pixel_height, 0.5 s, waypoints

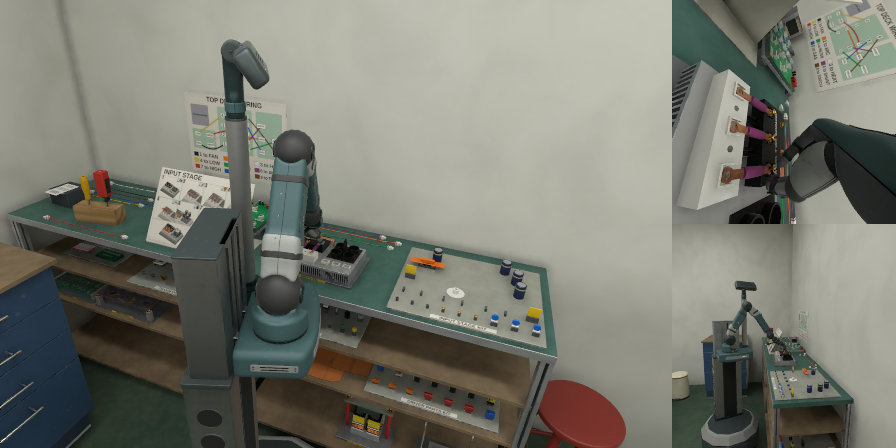R -28 769 1382, 43 86 26, -41 -7 91, 9, tips 15 30 125, 15 63 126, 7 43 74. Base. Camera 867, 2 45 89, 100 -4 0

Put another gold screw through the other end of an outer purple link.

R360254113500540500499t500500500i500500500m500500500 B500500500
